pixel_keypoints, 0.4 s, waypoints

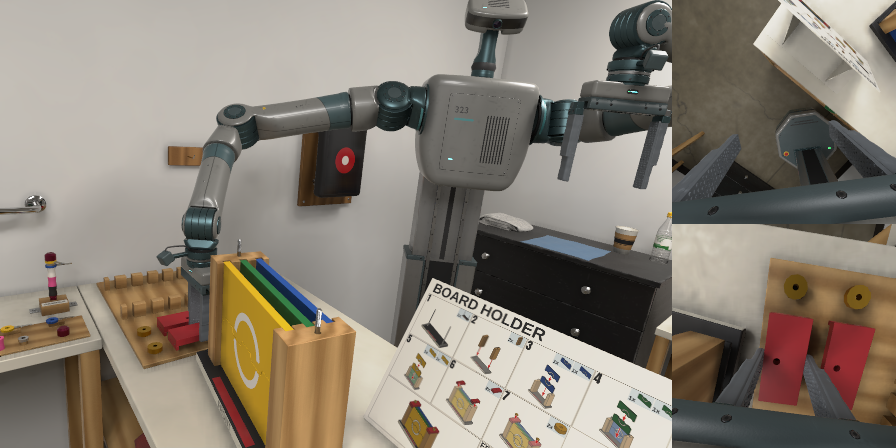R -323 249 988, -10 97 24, -63 -25 74, 55. L 493 -85 772, -10 97 24, -99 -11 4, 128. Base. Camera 551, 10 -97 -24

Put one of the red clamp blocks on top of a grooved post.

R367525469372608473361592466 L780331500723424500804436500 B500500500
